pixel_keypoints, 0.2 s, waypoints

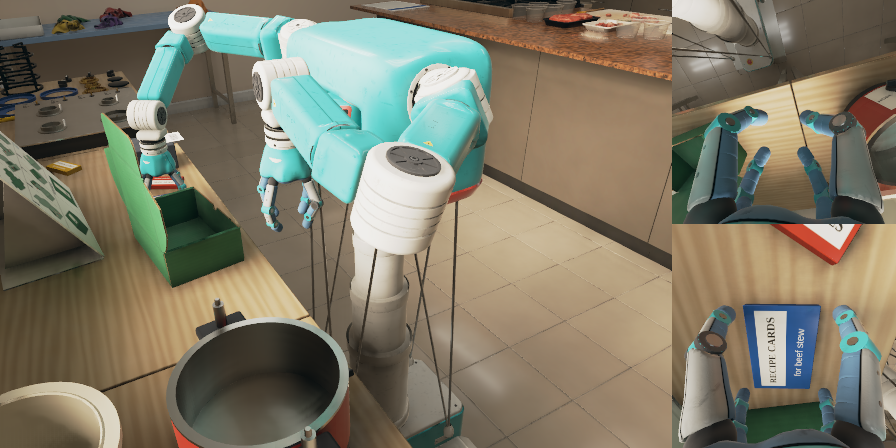R -425 -63 1310, 2 87 50, 93 16 -32, 126, tips 0 -71 123, 72 0 123, 0 72 123, -71 0 123. L -73 -13 850, 1 86 51, 84 27 -47, 50, tips 0 32 123, 32 0 123, 0 -32 123, -32 0 123. Base. Camera 607, -4 -87 -50

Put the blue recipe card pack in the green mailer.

R321401505306461505355473505t500500500i500500500m500500500r500500500 L449382500472496499436477501t500500500i501500501m500500500r500500500 B500500500
